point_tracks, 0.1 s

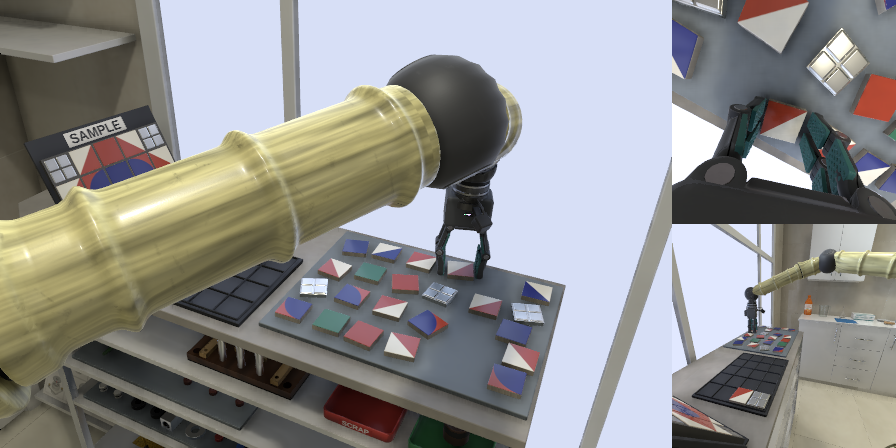R 233 73 1084, -1 87 49, -99 -9 14, 57. Camera 630, 1 -87 -50
0: (467.0, 205.4, 1.025)
1: (480.1, 264.1, 1.079)
2: (438.5, 260.1, 1.089)

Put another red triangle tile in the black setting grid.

0: (466.8, 205.5, 1.024)
1: (476.1, 263.9, 1.079)
2: (442.0, 260.6, 1.088)
